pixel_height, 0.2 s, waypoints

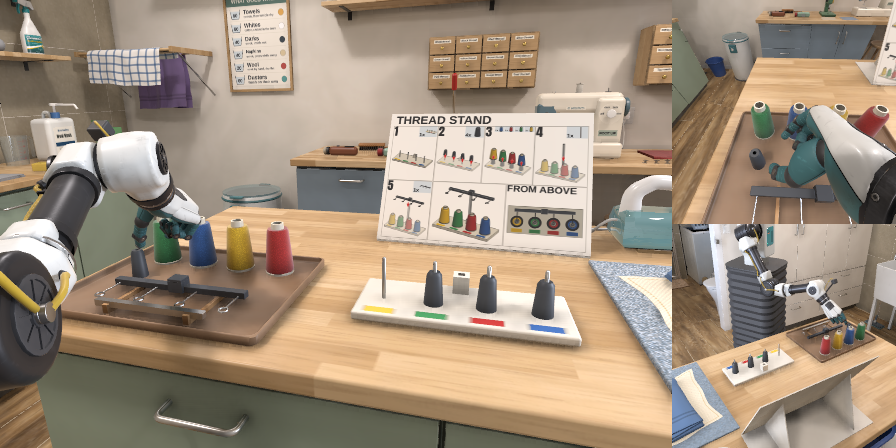R -316 232 736, -50 82 30, 52 1 85, 26, tips 15 19 124, 16 76 125, 6 43 74, -10 40 66, -21 39 59. Base. Camera 317, -1 28 96, 100 2 0

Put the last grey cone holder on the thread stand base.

R145235085500494500501t500500500i500500500m500501499r500501499l500500500 B500500500
